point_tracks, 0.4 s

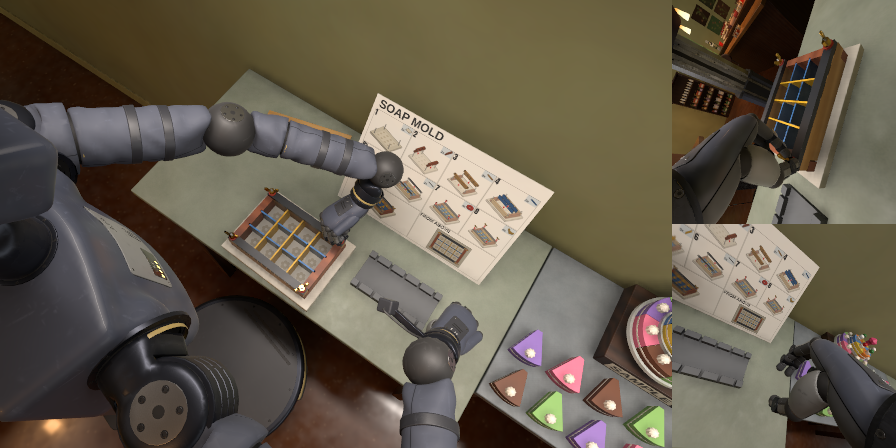R 199 200 843, -1 38 92, 75 -61 26, 36, tips 15 21 125, 24 72 126, 6 72 126, -10 40 66, -21 39 59. L 7 28 1028, 7 61 79, 95 -27 13, 0, tips 23 -37 124, 16 -57 125, 7 -44 71, -10 -41 63, -22 -39 57. Base. Camera 1054, 1 -38 -93
0: (455.7, 315.9, 0.732)
1: (429.0, 337.5, 0.836)
2: (449.1, 318.0, 0.850)
3: (0.015, 0.021, 0.125)
4: (0.024, 0.072, 0.126)
5: (0.006, 0.072, 0.126)
6: (-0.010, 0.040, 0.066)
7: (-0.021, 0.039, 0.059)
10: (334.6, 201.7, 0.934)
11: (342.2, 233.9, 1.030)
12: (334.1, 236.2, 1.027)
13: (0.023, -0.037, 0.124)
14: (0.016, -0.057, 0.125)
15: (0.007, -0.044, 0.071)
16: (-0.010, -0.041, 0.063)
17: (-0.022, -0.039, 0.057)
base: (0.000, 0.000, 0.000)

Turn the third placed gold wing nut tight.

0: (456.2, 317.0, 0.732)
1: (429.4, 338.3, 0.835)
2: (449.5, 318.8, 0.850)
10: (337.5, 212.0, 0.919)
11: (343.9, 233.7, 1.029)
12: (333.6, 238.9, 1.024)
13: (0.015, -0.030, 0.124)
14: (0.015, -0.063, 0.125)
15: (0.007, -0.044, 0.074)
16: (-0.010, -0.041, 0.066)
17: (-0.021, -0.039, 0.059)
